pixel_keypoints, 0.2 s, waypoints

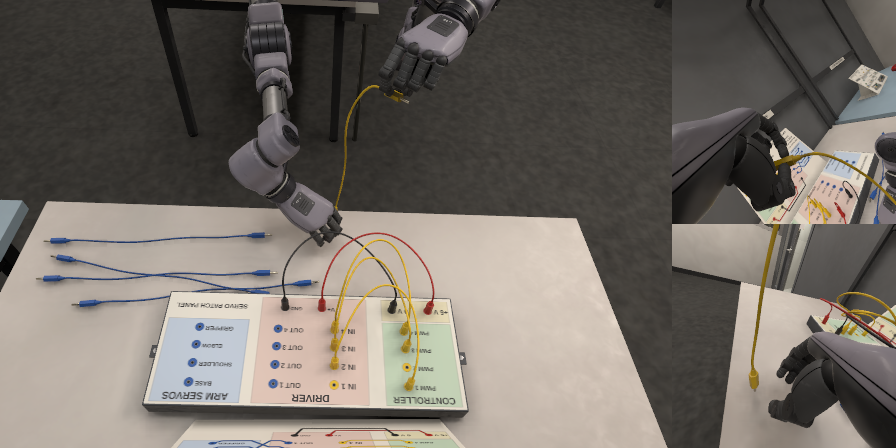R -28 -4 1000, 15 39 91, 85 42 -31, 32, tips 14 24 125, 23 70 126, 5 70 126, -13 70 122, -33 71 109. L 86 -190 697, -38 82 42, 48 -21 85, 0, tips 16 -35 108, 22 -55 110, 5 -45 62, -12 -43 55, -28 -40 51. Base. Camera 839, 4 -61 -79

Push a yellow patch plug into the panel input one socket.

R485455509484484507502495510t500500500i500500500m500499500r501499500l500500500 L592194501558313503552312498t503483492i499517487m500500500r500500500l500500500 B500500500
